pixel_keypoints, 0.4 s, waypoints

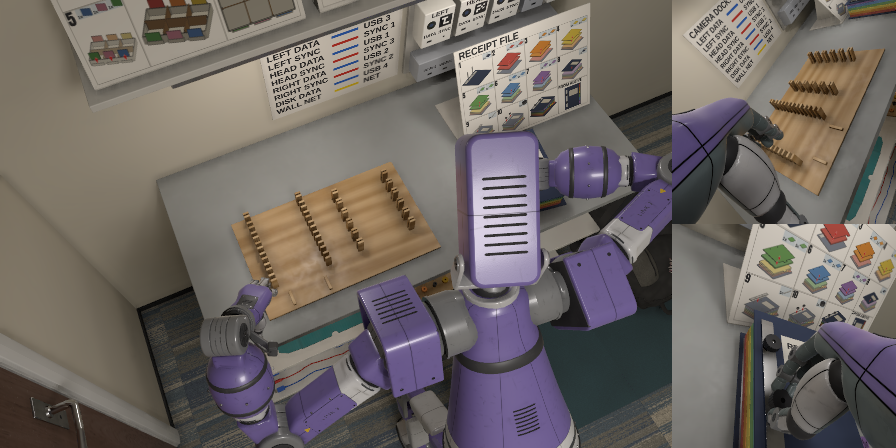R 460 -117 1553, 4 46 89, 19 -88 44, 16, tips 15 31 124, 24 61 125, 6 62 125, -10 44 55. L -149 195 1233, 4 46 89, -20 87 -45, 96, tips 15 12 123, 21 -106 124, 4 -106 125, -13 -107 122. Base. Camera 1432, -4 -46 -89

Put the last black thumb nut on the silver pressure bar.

R683395501672438503672428499t502518494i499493498m499491496r500499500
